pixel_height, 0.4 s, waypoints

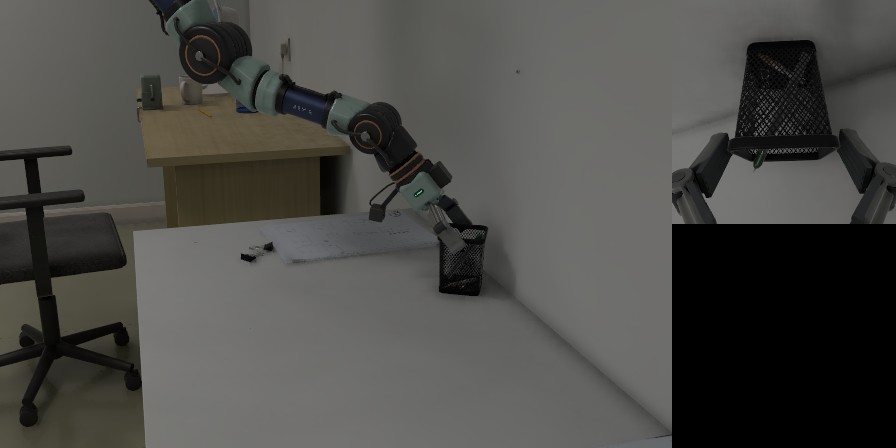R 207 449 1268, 62 77 -16, 25 0 97, 96. Base. Camera 536, 0 32 95, 100 1 0

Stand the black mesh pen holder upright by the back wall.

R436199150 B500500500
